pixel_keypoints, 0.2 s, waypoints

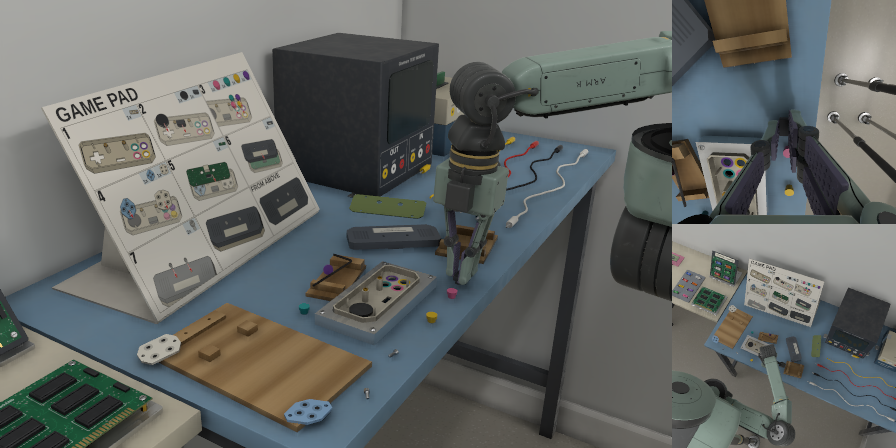R 176 58 992, -3 91 41, 85 24 -46, 10. Base. Camera 487, 0 -91 -41

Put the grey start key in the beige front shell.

R628418486611536485628542487 B500500500
